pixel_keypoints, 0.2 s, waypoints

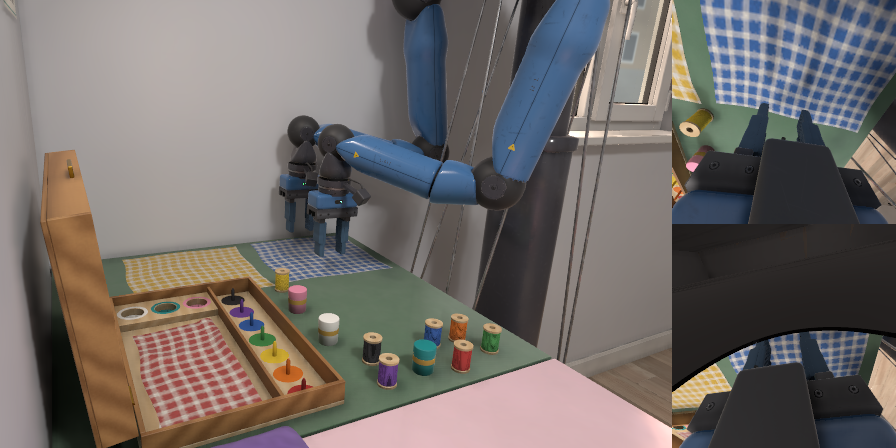R -87 4 1225, -6 96 27, 88 -8 47, 40. L -13 52 1079, -6 96 27, 88 -8 47, 40. Base. Camera 410, 5 -96 -29

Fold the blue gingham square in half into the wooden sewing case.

R468442513455515514477511513 L499468514507546515484551515 B500500500
